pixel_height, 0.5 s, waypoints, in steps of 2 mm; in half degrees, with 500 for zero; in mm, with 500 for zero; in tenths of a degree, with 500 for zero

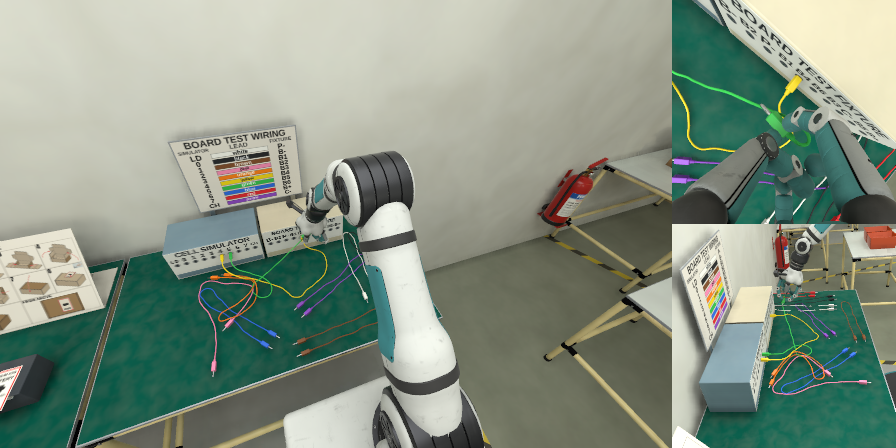R -107 717 711, -24 91 34, 97 21 12, 39, tips 0 28 99, 11 -4 144, 16 22 109, -16 22 108, -12 0 144. Base. Camera 1731, 0 68 73, 100 0 0

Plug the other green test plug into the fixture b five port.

R332233507486606542500t500500500i488503492m500500500r501500500l512500493
